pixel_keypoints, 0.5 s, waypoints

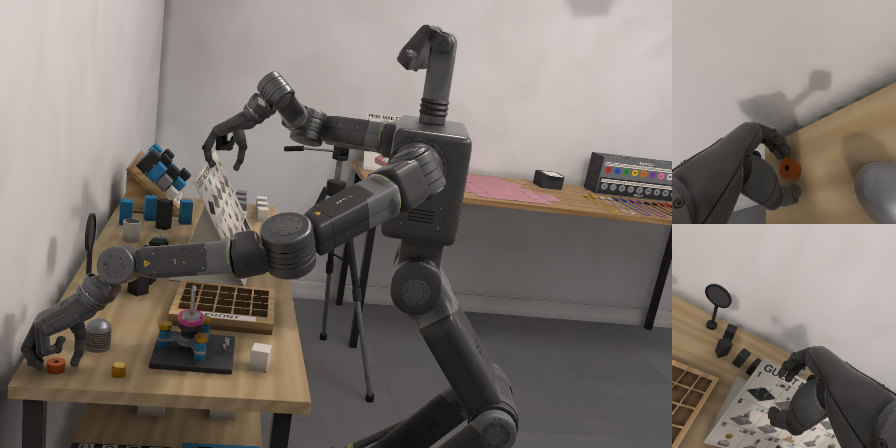R -276 -149 1771, -14 95 27, -99 -16 6, 45, tips 15 17 124, 24 77 125, 7 77 126, -10 40 66, -21 40 59. L -516 251 1318, -14 95 27, 94 4 34, 45, tips 15 -15 125, 24 -75 126, 7 -75 126, -10 -40 66, -21 -39 59. Base. Camera 690, 14 -95 -27

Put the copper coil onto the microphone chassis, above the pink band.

R393337500400412500378406500t499500500i500500500m500500500r500500500l500500500 L223614501230703496212704505t501490499i499512499m500513498r500500500l501500500 B500500500
